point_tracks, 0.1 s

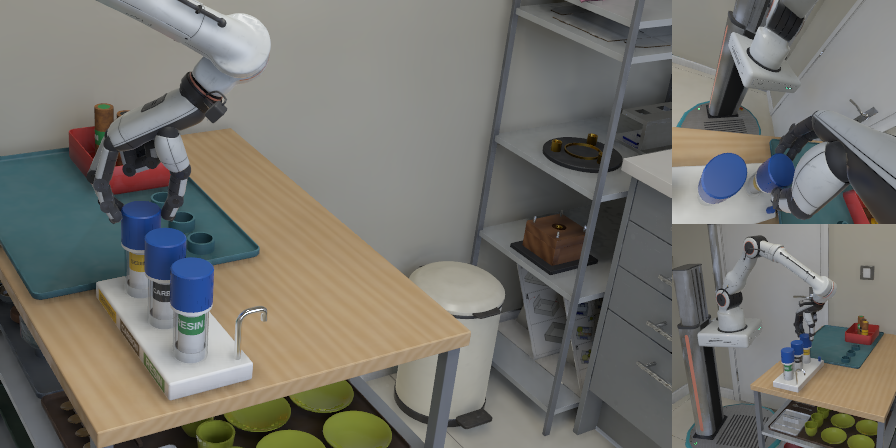R -292 -23 1612, -8 89 45, -100 -9 0, 54, tips 13 29 176, 36 103 178, 9 105 178, -14 61 79, -31 59 72. Base. Camera 915, 8 -89 -46
0: (141.1, 134.1, 1.558)
1: (165.3, 210.2, 1.612)
2: (116.6, 205.6, 1.612)
3: (0.013, 0.029, 0.176)
4: (0.036, 0.103, 0.178)
5: (0.009, 0.105, 0.178)
6: (-0.014, 0.061, 0.079)
7: (-0.031, 0.059, 0.072)
base: (0.000, 0.000, 0.000)

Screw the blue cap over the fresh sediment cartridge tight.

0: (141.8, 131.1, 1.556)
1: (169.1, 207.8, 1.610)
2: (113.9, 202.6, 1.610)
3: (0.015, 0.022, 0.176)
4: (0.035, 0.110, 0.178)
5: (0.009, 0.112, 0.178)
6: (-0.014, 0.061, 0.082)
7: (-0.031, 0.059, 0.074)
